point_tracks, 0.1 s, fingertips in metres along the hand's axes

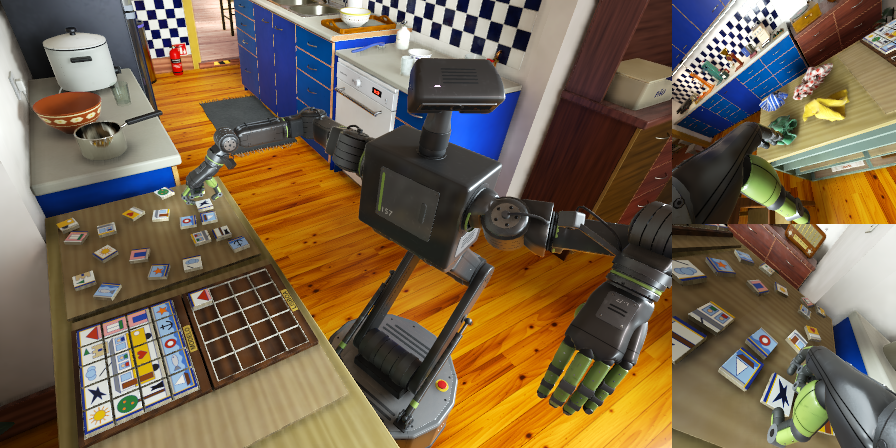R -431 -70 1317, -3 78 62, -89 26 -38, 33, tips 16 14 108, 16 80 109, 6 43 74, -10 40 66, -21 39 60. L 324 201 574, -4 78 62, 68 -43 59, 96, tips 15 12 123, 21 -106 124, 4 -106 125, -13 -107 122, -28 -104 102. Base. Camera 813, 4 -78 -62
0: (196.4, 169.6, 1.243)
1: (211.0, 199.6, 1.327)
2: (194.7, 203.4, 1.307)
3 thumb: (0.016, 0.014, 0.108)
4 index: (0.016, 0.080, 0.109)
5 middle: (0.006, 0.043, 0.074)
6 ring: (-0.010, 0.040, 0.066)
7 little: (-0.021, 0.039, 0.060)
10: (601.4, 309.8, 0.500)
11: (576.6, 339.8, 0.609)
12: (547.9, 392.0, 0.540)
13 thumb: (0.015, 0.012, 0.123)
14 index: (0.021, -0.106, 0.124)
15 middle: (0.004, -0.106, 0.125)
16 ring: (-0.013, -0.107, 0.122)
17 little: (-0.028, -0.104, 0.102)
base: (0.000, 0.000, 0.000)

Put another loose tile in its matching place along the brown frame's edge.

0: (196.4, 170.1, 1.245)
1: (211.0, 199.9, 1.329)
2: (194.8, 203.8, 1.309)
3 thumb: (0.015, 0.014, 0.108)
6 ring: (-0.010, 0.040, 0.067)
